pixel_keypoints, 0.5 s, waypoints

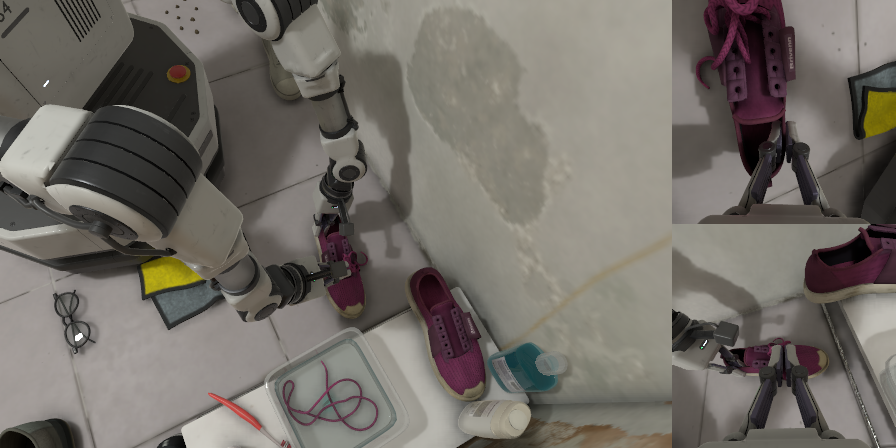R 9 89 807, 61 -7 79, 30 94 -15, 2. L -36 10 963, -27 61 75, -93 3 -36, 4. Camera 947, 5 -40 -91

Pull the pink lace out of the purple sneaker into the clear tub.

R461584494503562494505574495 L497455502480507503486506501
